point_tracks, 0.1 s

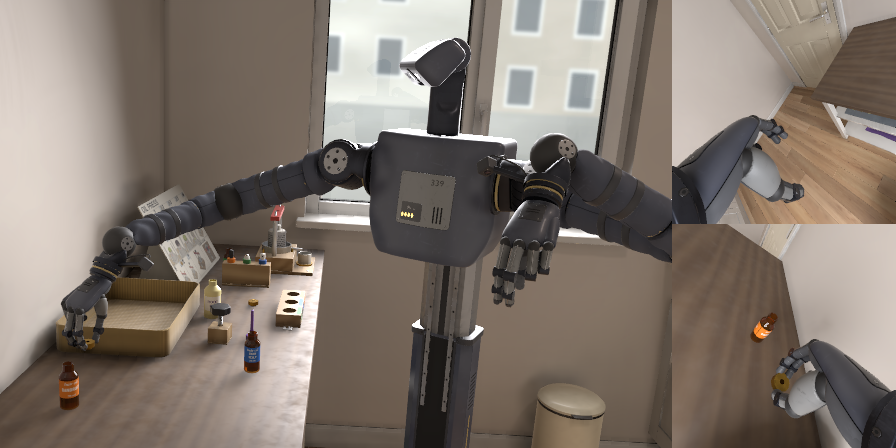R -534 251 1456, -6 97 22, -49 17 -85, 22, tips 15 29 124, 24 66 125, 6 66 125, -10 41 57, -22 42 51. L 268 98 1026, -6 97 23, 49 -17 85, 73, tips 15 -3 125, 24 -91 126, 7 -91 125, -10 -40 66, -22 -39 60. Base. Camera 682, 6 -97 -22
0: (86.0, 286.5, 1.429)
1: (95.1, 336.5, 1.474)
2: (79.4, 342.6, 1.438)
3: (0.015, 0.029, 0.124)
4: (0.024, 0.066, 0.125)
5: (0.006, 0.066, 0.125)
6: (-0.010, 0.041, 0.057)
7: (-0.022, 0.042, 0.051)
10: (520.7, 210.4, 0.999)
11: (519.4, 280.2, 1.065)
12: (502.9, 295.5, 0.986)
13: (0.015, -0.003, 0.125)
14: (0.024, -0.091, 0.126)
15: (0.007, -0.091, 0.125)
16: (-0.010, -0.040, 0.066)
17: (-0.022, -0.039, 0.060)
base: (0.000, 0.000, 0.000)

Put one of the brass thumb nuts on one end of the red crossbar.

0: (99.1, 276.5, 1.418)
1: (103.8, 328.0, 1.457)
2: (97.2, 332.4, 1.431)
3: (0.015, 0.043, 0.120)
4: (0.023, 0.058, 0.123)
5: (0.006, 0.058, 0.122)
6: (-0.011, 0.042, 0.056)
7: (-0.021, 0.041, 0.052)
10: (520.6, 210.6, 0.998)
11: (519.4, 280.3, 1.065)
12: (502.7, 295.7, 0.985)
13: (0.015, -0.002, 0.125)
17: (-0.021, -0.039, 0.059)
